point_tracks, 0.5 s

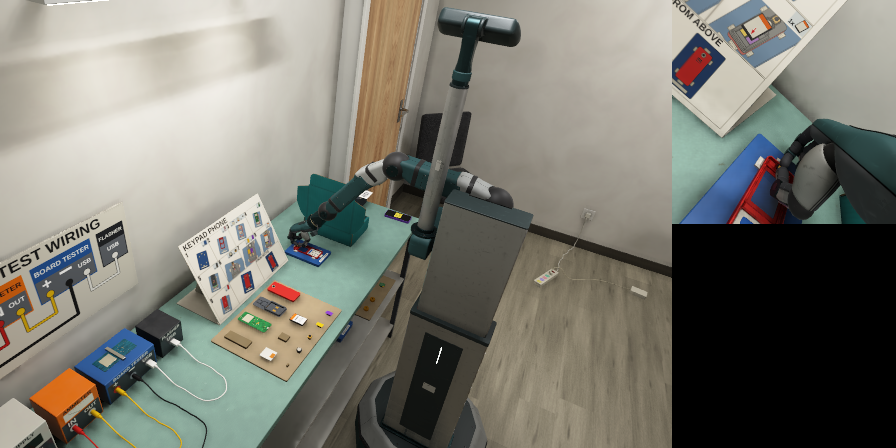R -160 93 1903, -10 84 53, -88 -33 34, 0, tips 17 37 106, 19 54 108, 6 45 64. Base. Camera 1150, 9 -83 -55
0: (298.5, 221.1, 1.839)
1: (298.8, 246.1, 1.899)
2: (294.7, 244.4, 1.906)
3: (0.017, 0.037, 0.106)
4: (0.019, 0.054, 0.108)
5: (0.006, 0.045, 0.064)
base: (0.000, 0.000, 0.000)

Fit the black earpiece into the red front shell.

0: (298.5, 221.2, 1.839)
1: (299.1, 246.3, 1.899)
2: (294.3, 244.3, 1.907)
3: (0.017, 0.034, 0.106)
4: (0.018, 0.061, 0.108)
5: (0.006, 0.044, 0.066)
